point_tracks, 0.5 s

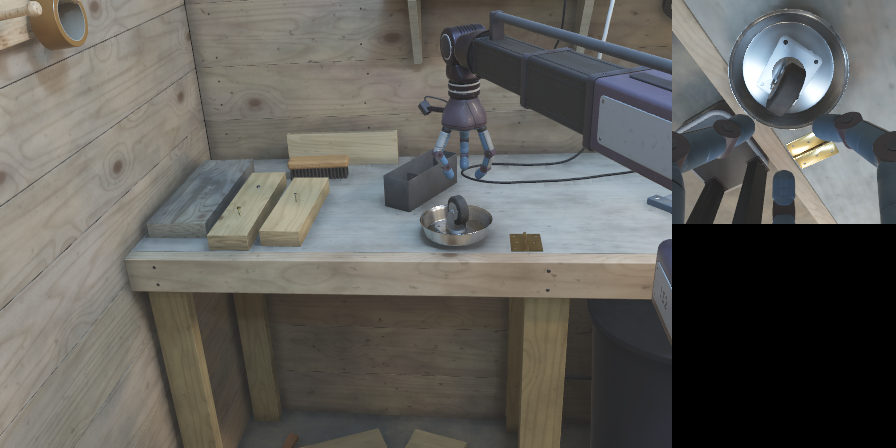R 256 -110 1410, 8 90 43, 93 -22 28, 48, tips 0 -32 147, 28 16 147, -28 16 147. Camera 687, -8 -90 -43
0: (463.1, 109.5, 1.358)
1: (448.2, 171.3, 1.400)
2: (478.4, 164.4, 1.419)
3: (0.000, -0.032, 0.147)
4: (0.028, 0.016, 0.147)
5: (-0.028, 0.016, 0.147)

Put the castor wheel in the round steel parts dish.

0: (487.8, 124.3, 1.265)
1: (470.6, 190.0, 1.307)
2: (503.4, 182.3, 1.327)
3: (0.000, -0.033, 0.147)
